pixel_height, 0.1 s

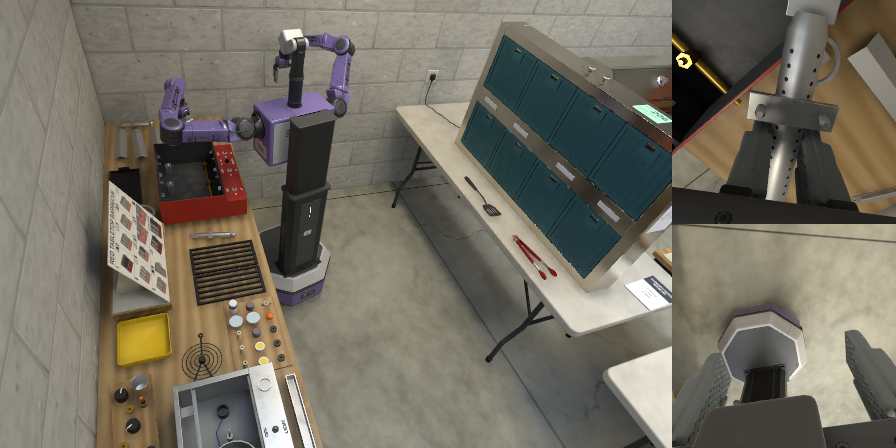R -136 1119 2227, 0 100 0, 83 0 56, 94. L -601 1226 1812, 0 100 1, -86 -1 52, 23. Base. Camera 1444, 10 70 71, 99 -14 0

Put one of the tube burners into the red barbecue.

R283078325500500500500 L180129230498541500487 B500500500
